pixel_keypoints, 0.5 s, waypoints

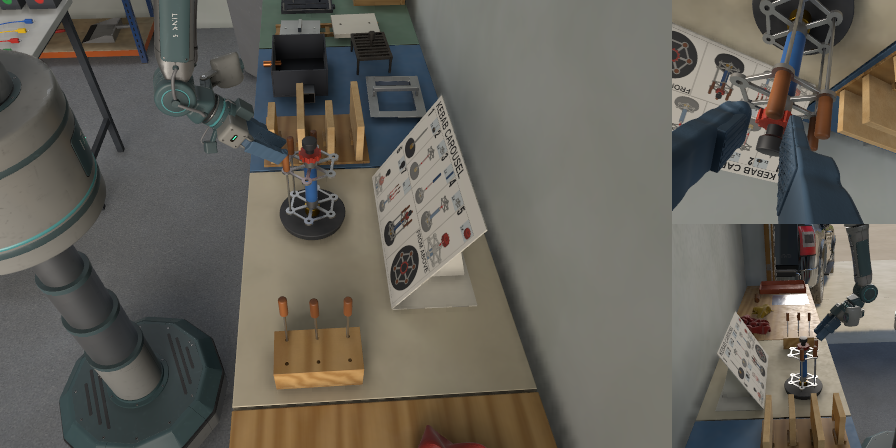R -126 -172 1068, 70 31 65, -25 -74 62, 28. Base. Camera 944, 1 -66 -75

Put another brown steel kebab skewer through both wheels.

R376419364430476363430449369 B500500500
